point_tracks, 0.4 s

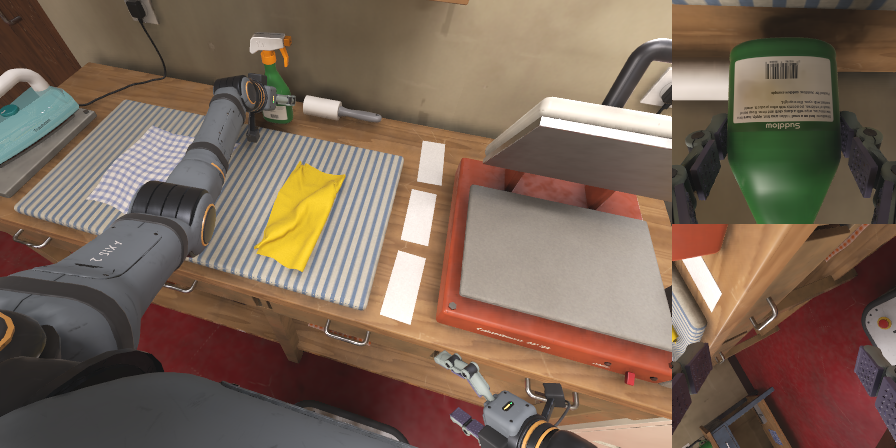R 186 270 568, -47 -8 88, 30 92 24, 106. L -157 -324 872, 17 -32 93, -98 -18 12, 80. Camera 1439, 0 -56 -83
0: (512.1, 428.0, 0.462)
1: (437.4, 352.9, 0.553)
2: (453.8, 413.7, 0.583)
10: (255.7, 95.8, 0.760)
11: (255.7, 94.6, 0.878)
12: (292.6, 99.7, 0.866)

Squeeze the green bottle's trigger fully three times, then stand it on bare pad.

0: (512.1, 428.1, 0.463)
1: (437.5, 353.0, 0.553)
2: (453.9, 413.7, 0.583)
10: (255.1, 93.3, 0.755)
11: (260.1, 92.8, 0.871)
12: (287.3, 96.6, 0.862)
